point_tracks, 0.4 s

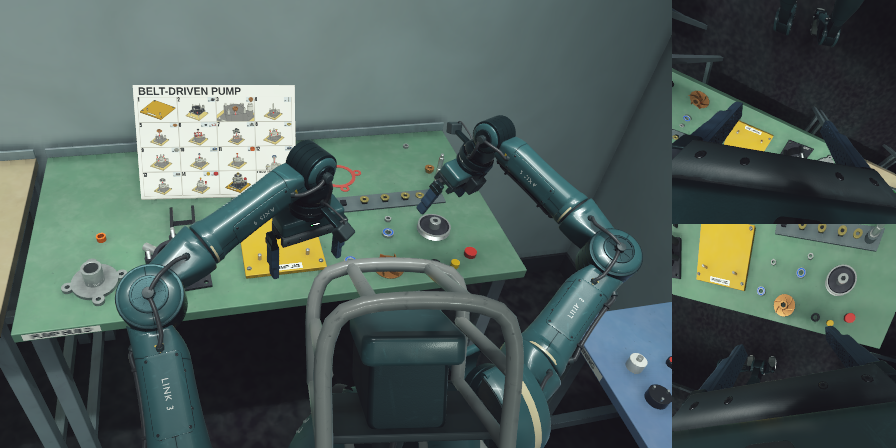R 227 -54 1266, -33 55 77, 76 -33 56, 110. L -53 63 1037, -7 73 68, -88 28 -39, 110. Base. Camera 1082, 7 -73 -68
0: (469.3, 162.8, 1.174)
1: (420.2, 207.3, 1.230)
2: (460.4, 188.9, 1.302)
10: (307.8, 207.9, 0.956)
11: (270.9, 270.4, 1.012)
12: (337.6, 248.2, 1.062)
base: (0.000, 0.000, 0.000)

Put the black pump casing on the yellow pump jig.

0: (475.1, 160.5, 1.171)
1: (430.2, 207.6, 1.235)
2: (472.0, 186.1, 1.299)
10: (307.8, 208.0, 0.956)
11: (270.9, 270.6, 1.012)
12: (337.6, 248.3, 1.062)
